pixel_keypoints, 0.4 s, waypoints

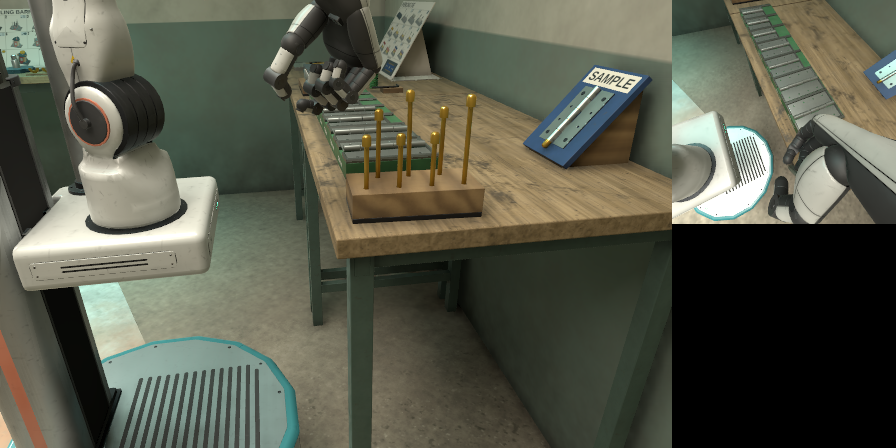R -67 -171 706, -55 82 16, 53 19 83, 12, tips 24 42 154, 25 89 156, 9 61 105, -14 57 94, -31 55 84. Base. Camera 1118, -2 -90 -43

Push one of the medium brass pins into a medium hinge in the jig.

R528173446457255465471278441t500500501i500500501m500501501r500500501l501501500 B500500500
